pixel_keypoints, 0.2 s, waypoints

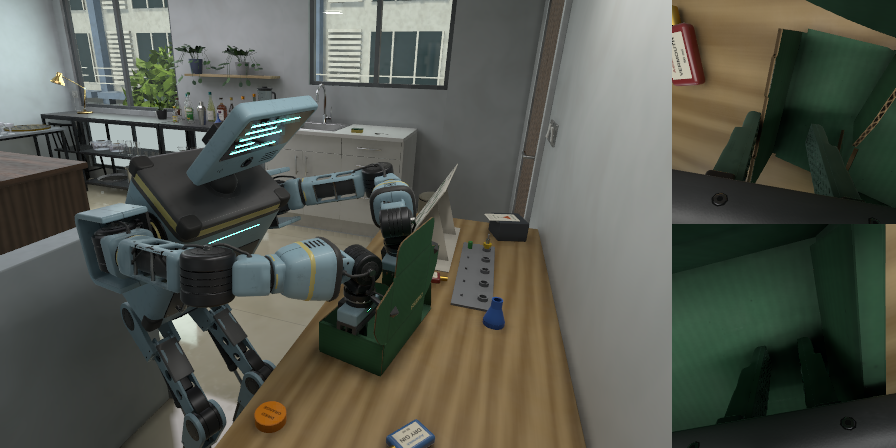R 48 280 955, -2 94 35, -52 29 -80, 25. L 180 153 1135, 19 75 63, -49 63 -60, 41. Base. Camera 614, 2 -94 -35

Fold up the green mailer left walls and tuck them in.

R522619505526679507514697501 L562539510556607479564594484 B500500501
